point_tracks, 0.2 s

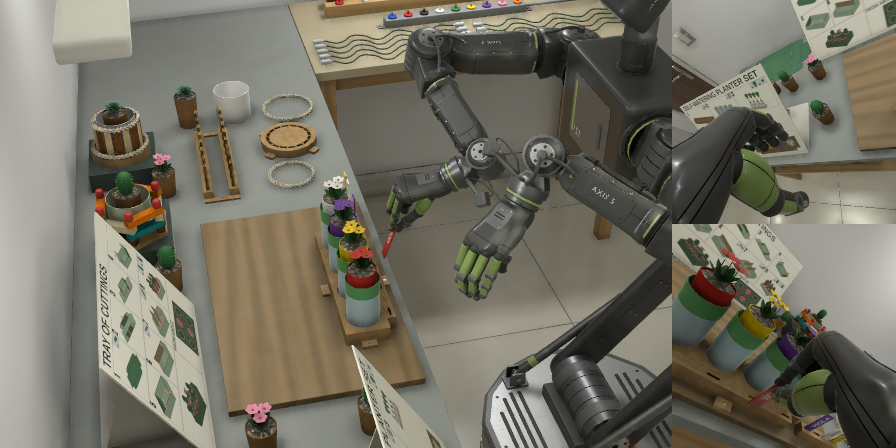R 120 4 1955, -37 73 58, -92 -22 -32, 0, tips 14 41 125, 16 54 126, 6 45 64, -10 42 57, -22 41 52. L 241 85 1609, 4 81 59, 80 -37 47, 66, tips 15 -6 125, 21 -87 126, 4 -88 126, -12 -88 122, -27 -89 109. Base. Camera 1301, -4 -81 -59
0: (421.2, 179.2, 1.886)
1: (400.1, 226.0, 1.958)
2: (391.0, 223.7, 1.952)
3: (0.014, 0.041, 0.125)
4: (0.016, 0.054, 0.126)
5: (0.006, 0.045, 0.064)
6: (-0.010, 0.042, 0.057)
7: (-0.022, 0.041, 0.052)
10: (486.9, 215.1, 1.539)
11: (502.1, 264.7, 1.629)
12: (463.2, 285.7, 1.589)
13: (0.015, -0.006, 0.125)
14: (0.021, -0.087, 0.126)
15: (0.004, -0.088, 0.126)
16: (-0.012, -0.088, 0.122)
17: (-0.027, -0.089, 0.109)
base: (0.000, 0.000, 0.000)

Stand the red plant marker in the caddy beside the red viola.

0: (435.1, 197.4, 1.844)
1: (408.7, 242.6, 1.916)
2: (399.8, 239.7, 1.909)
3: (0.016, 0.050, 0.122)
4: (0.018, 0.045, 0.123)
6: (-0.010, 0.041, 0.058)
7: (-0.021, 0.040, 0.052)
10: (486.9, 215.3, 1.539)
11: (502.0, 264.9, 1.629)
12: (463.1, 285.9, 1.589)
13: (0.015, -0.005, 0.124)
